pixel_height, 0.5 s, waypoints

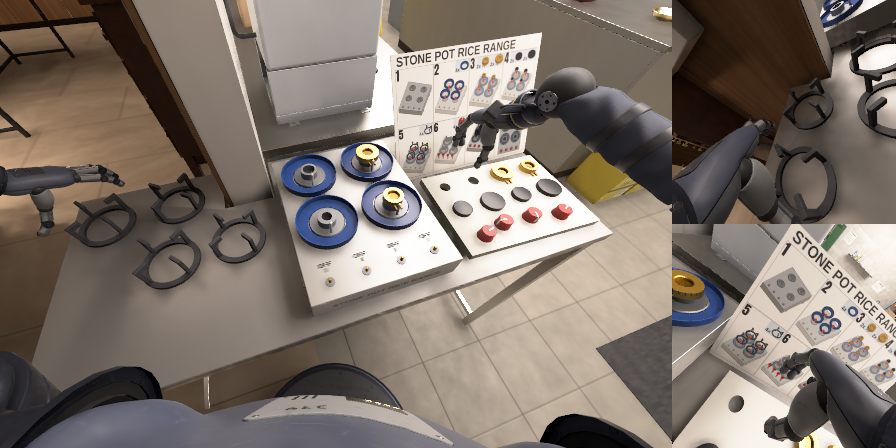R 320 415 508, -1 100 0, -26 0 97, 66, tips 15 6 124, 24 87 125, 6 87 125, -10 41 66, -22 39 59. L -549 455 363, 1 100 0, -53 1 -85, 96, tips 15 35 107, 21 -129 108, 4 -129 109, -12 -130 106, -31 -124 84. Base. Camera 525, 0 82 58, 100 0 0

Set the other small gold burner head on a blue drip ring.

R525152080499566500501t500500500i500500500m500500500r500500500l500500500 L088208070t500500500i500500500m500500500r500500500l500500500 B500500500
